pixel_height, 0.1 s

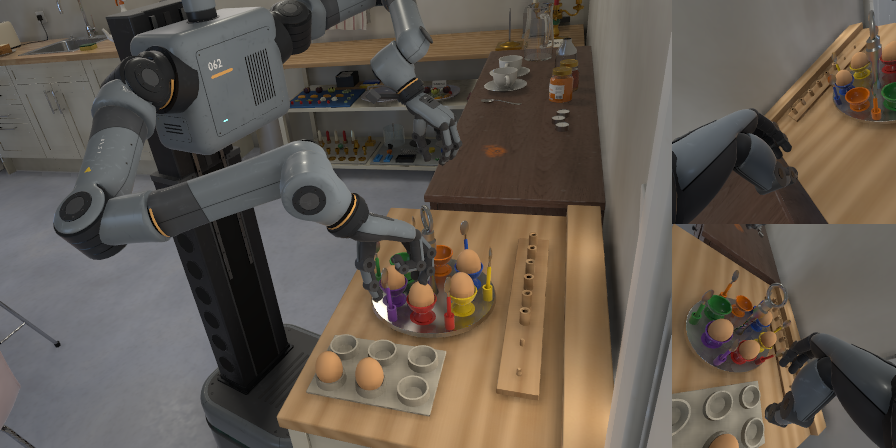R 23 499 663, 10 98 -19, 89 0 46, 59, tips 17 9 123, 27 84 124, 6 85 125, -13 40 66. L 150 493 1095, 0 100 -1, -81 0 58, 23, tips 17 -27 123, 25 -66 125, 6 -66 124, -13 -41 67. Base. Camera 655, -7 50 86, 99 14 0

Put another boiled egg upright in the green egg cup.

R377310131500507500501t500500500i500500500m500500500r500500499 L435155162500500500501t500500500i500500500m500500500r500500499 B500500500
